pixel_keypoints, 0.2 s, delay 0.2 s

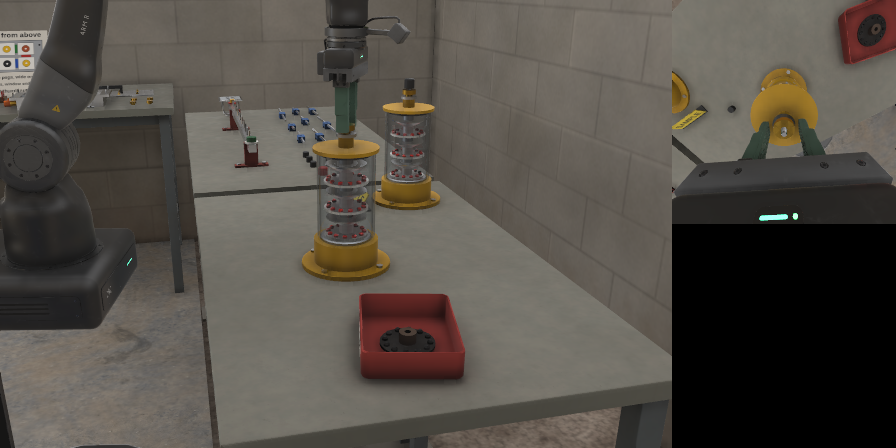R 17 -167 1127, 0 94 33, -26 32 -91, 40. Base. Camera 475, 0 -94 -34

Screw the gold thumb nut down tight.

R509236500511343492508350509 B500500500
